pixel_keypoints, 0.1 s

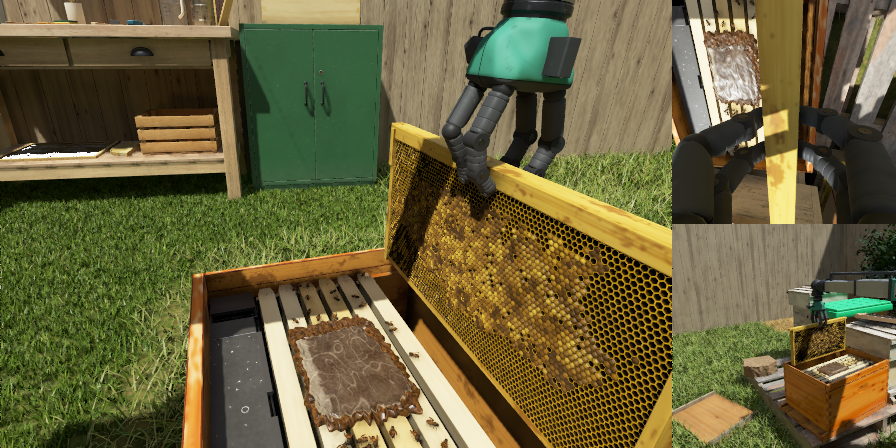R 166 -49 416, -9 91 39, 95 -4 32, 20, tips 19 -19 144, 18 17 146, -18 16 146, -18 -19 146. Camera 785, 0 -91 -41

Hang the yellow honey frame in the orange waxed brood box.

R683270514643448518662448507t500528485i500456469m500456470r500546469
